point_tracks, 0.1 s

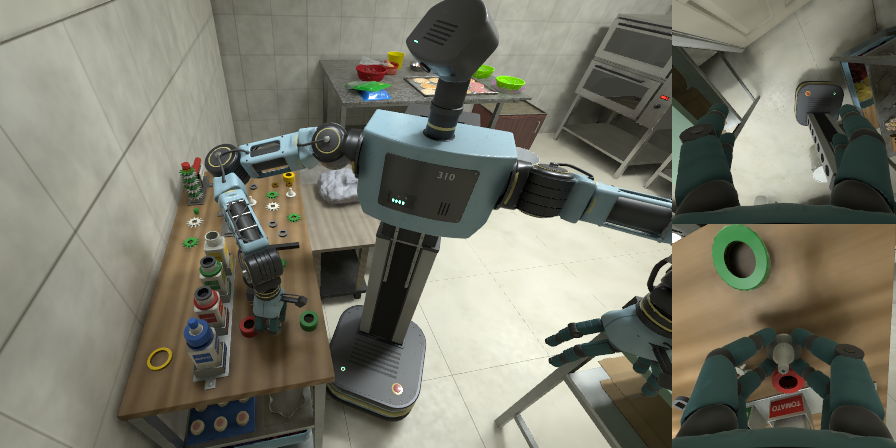R -162 253 793, -4 75 66, -15 65 -75, 15, tips 20 -15 129, 19 15 130, -19 15 129, -19 -16 130. L 434 230 506, -4 74 67, -94 -25 22, 112, tips 19 66 131, 19 -66 131, -19 -66 131, -19 66 131. Base. Camera 1628, 5 -75 -66
0: (267.4, 293.4, 0.713)
1: (274.1, 315.2, 0.806)
2: (270.1, 327.1, 0.780)
3: (0.020, -0.015, 0.129)
4: (0.019, 0.015, 0.130)
5: (-0.019, 0.015, 0.129)
6: (-0.019, -0.016, 0.130)
10: (651.7, 324.6, 0.426)
11: (554.6, 349.2, 0.520)
12: (644.9, 377.1, 0.491)
13: (0.019, 0.066, 0.131)
14: (0.019, -0.066, 0.131)
15: (-0.019, -0.066, 0.131)
16: (-0.019, 0.066, 0.131)
base: (0.000, 0.000, 0.000)

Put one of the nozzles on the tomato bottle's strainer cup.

0: (255.3, 275.1, 0.671)
1: (262.5, 302.7, 0.758)
2: (260.7, 309.8, 0.743)
3: (0.019, -0.004, 0.125)
4: (0.019, -0.004, 0.121)
5: (-0.019, -0.003, 0.121)
6: (-0.019, 0.004, 0.121)
10: (651.7, 324.5, 0.426)
11: (554.6, 349.1, 0.520)
12: (644.9, 377.1, 0.491)
base: (0.000, 0.000, 0.001)
